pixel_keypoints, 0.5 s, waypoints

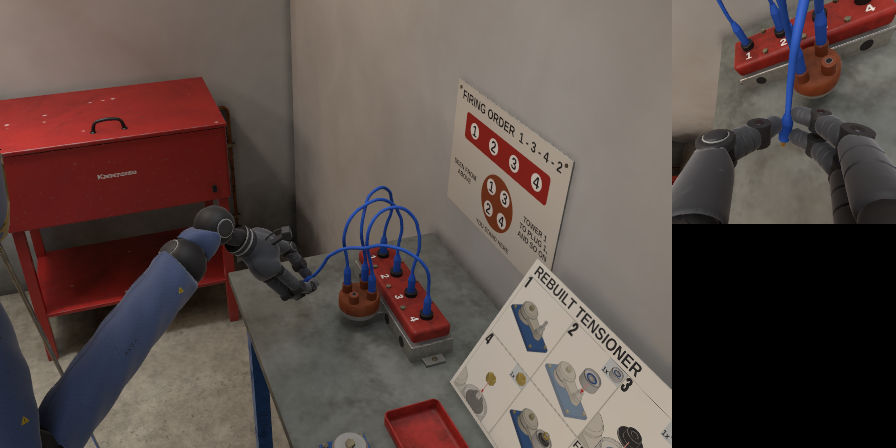R -66 113 1497, 61 42 67, 13 79 -60, 8, tips 0 -13 176, 15 17 178, -15 17 178. Base. Camera 1865, 1 -84 -54

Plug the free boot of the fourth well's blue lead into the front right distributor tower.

R448562453489564457495572459t500513494i500490497m500489496 B500500500
